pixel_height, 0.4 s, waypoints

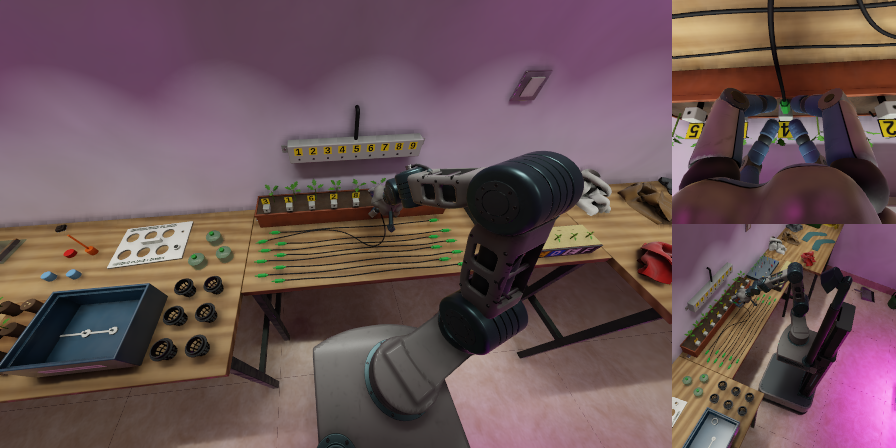R 168 593 597, -1 80 60, -72 -42 55, 30, tips 0 -26 157, 26 0 157, 0 23 157, -23 0 157. Base. Head -8 50. Camera 726, 0 77 64, 100 0 0

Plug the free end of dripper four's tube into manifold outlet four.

R387207189499498500499t500502501i498500500m500501500r499500500 B500500500
